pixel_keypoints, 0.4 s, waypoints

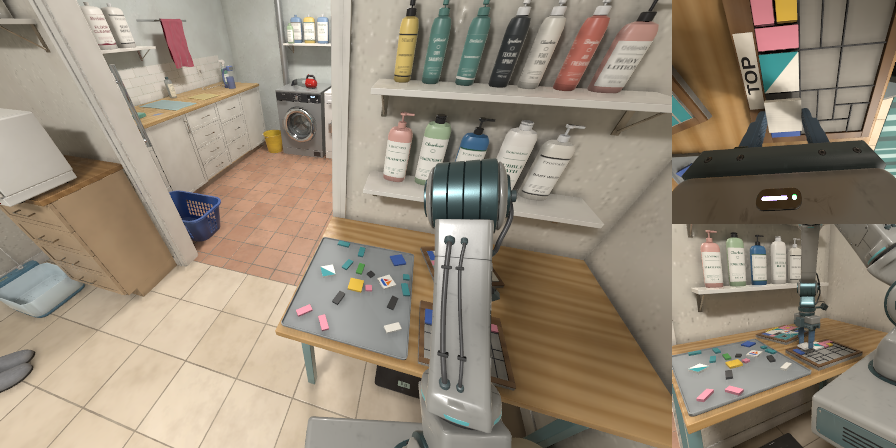R 331 278 777, 0 78 63, -27 60 -75, 49. Base. Camera 749, 0 -78 -62

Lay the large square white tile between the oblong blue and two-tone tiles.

R619598502607622498607647507 B500500500
